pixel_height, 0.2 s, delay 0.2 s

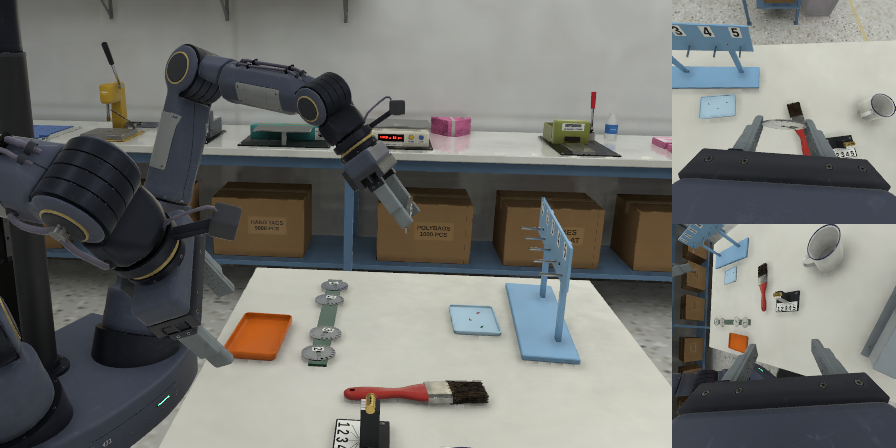R -118 306 685, 39 76 53, 9 54 -84, 78. L 117 290 1069, 61 78 -18, -26 -1 -97, 59. Base. Camera 566, 0 28 96, 100 -2 0

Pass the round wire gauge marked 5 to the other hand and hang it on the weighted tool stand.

R207318268488501498500 L423201290502488500487 B500500500
